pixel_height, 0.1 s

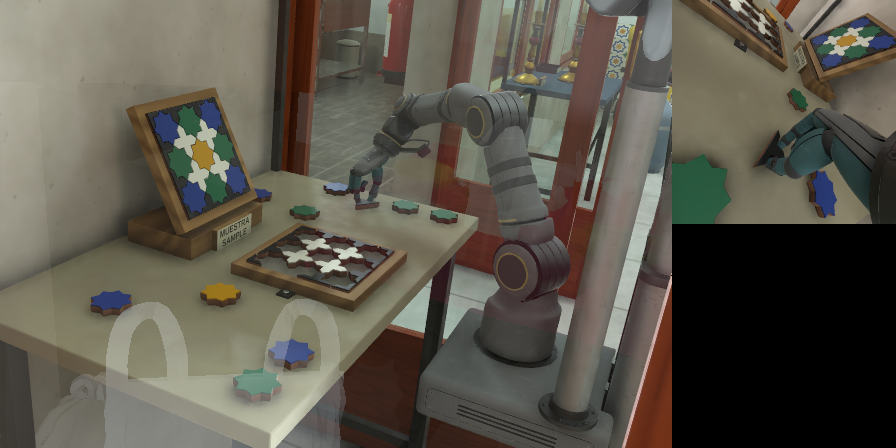R 101 518 1446, -1 100 0, -87 0 -49, 8, tips 12 24 105, 13 51 106, 5 36 62. Base. Camera 533, 3 37 93, 100 -8 0

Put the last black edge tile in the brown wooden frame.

R362195024500500500492t501507498i501492497m500500498
